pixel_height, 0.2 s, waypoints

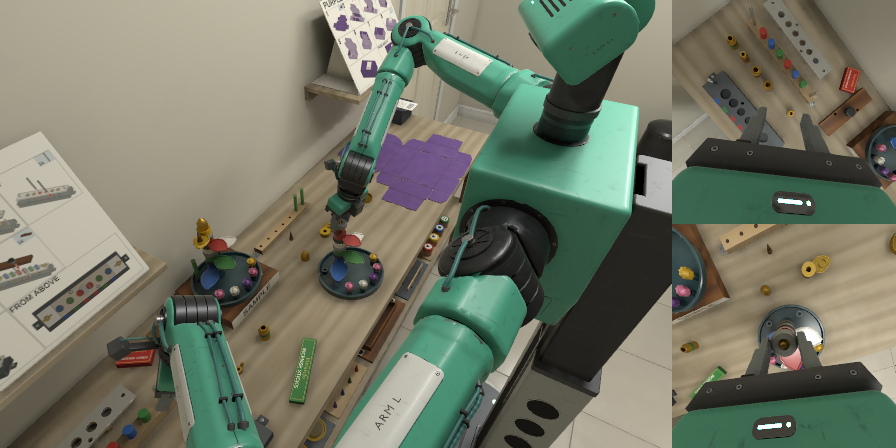R 9 782 862, -19 97 17, 67 1 74, 39. L -307 720 354, -42 90 -8, -19 -1 98, 51. Base. Camera 975, 0 67 74, 100 0 0

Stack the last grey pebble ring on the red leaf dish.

R339225177500500500490 L163388254 B500500500
